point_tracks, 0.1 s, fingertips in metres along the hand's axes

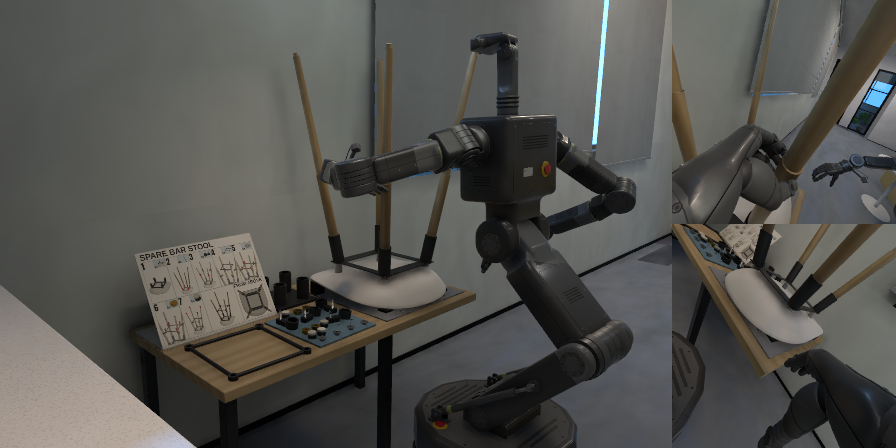R 615 187 2173, -16 95 26, -94 -22 25, 96, tips 15 -12 123, 21 106 124, 4 106 125, -13 107 122, -28 104 102. L 159 -121 1905, 86 47 22, 2 40 -91, 28, tips 15 -27 124, 21 -71 125, 3 -70 125, -13 -64 121, -28 -67 109. Base. Camera 1266, 0 -98 -21
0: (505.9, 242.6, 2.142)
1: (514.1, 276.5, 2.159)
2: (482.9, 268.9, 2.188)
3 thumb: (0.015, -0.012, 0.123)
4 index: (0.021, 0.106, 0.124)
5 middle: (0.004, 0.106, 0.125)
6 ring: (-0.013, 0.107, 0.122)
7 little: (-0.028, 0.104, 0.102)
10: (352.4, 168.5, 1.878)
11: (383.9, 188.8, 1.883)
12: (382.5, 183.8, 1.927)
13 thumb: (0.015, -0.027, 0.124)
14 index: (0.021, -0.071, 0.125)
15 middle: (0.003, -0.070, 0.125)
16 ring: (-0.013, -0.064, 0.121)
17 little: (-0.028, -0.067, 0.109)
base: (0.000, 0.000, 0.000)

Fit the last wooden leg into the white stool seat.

0: (505.9, 242.5, 2.143)
1: (514.0, 276.5, 2.159)
2: (482.8, 268.9, 2.188)
10: (352.3, 169.0, 1.879)
11: (383.7, 188.6, 1.891)
12: (382.7, 185.0, 1.921)
13 thumb: (0.020, -0.066, 0.106)
14 index: (0.020, -0.046, 0.117)
15 middle: (0.004, -0.053, 0.118)
16 ring: (-0.012, -0.061, 0.121)
